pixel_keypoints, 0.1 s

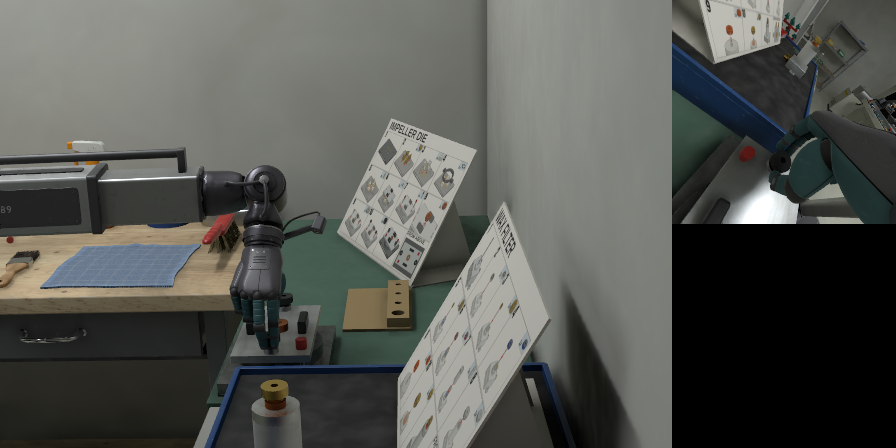R -100 171 1502, 4 96 28, -10 29 -95, 30, tips 14 26 122, 24 71 123, 6 71 123, -7 29 65, -16 31 57. Base. Camera 1573, -4 -96 -28

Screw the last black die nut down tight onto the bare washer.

R428552500428653500440670500t500499500i500499500m500499500r499500505l500500502 B500500500
